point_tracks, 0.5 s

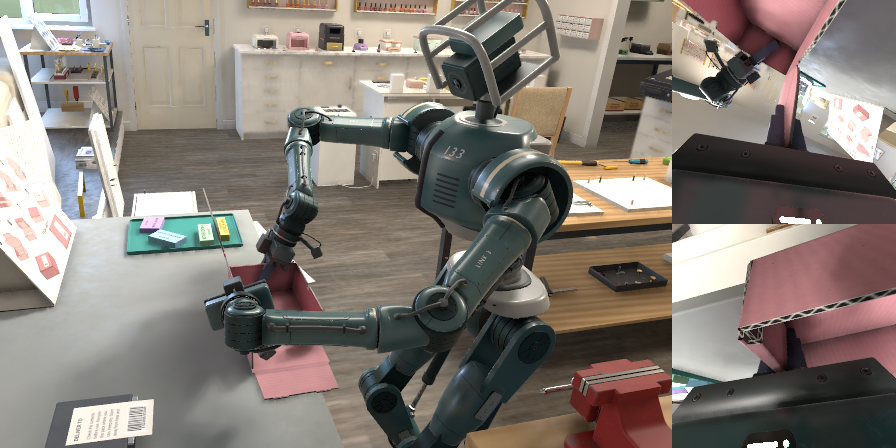R -182 137 1340, -50 84 21, 28 39 -88, 10. L -189 124 1091, -23 -17 96, -94 31 -17, 3. Base. Camera 688, 5 -92 -39
0: (281.3, 239.2, 1.315)
1: (255.3, 279.3, 1.353)
2: (257.3, 285.4, 1.327)
10: (239.5, 308.1, 0.976)
11: (229.0, 290.5, 1.089)
12: (240.6, 286.6, 1.093)
base: (0.000, 0.000, 0.000)

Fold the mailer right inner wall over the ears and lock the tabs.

0: (281.0, 239.8, 1.314)
1: (253.8, 279.5, 1.351)
2: (255.6, 285.4, 1.326)
10: (239.1, 307.8, 0.981)
11: (225.8, 292.5, 1.093)
12: (245.8, 285.5, 1.099)
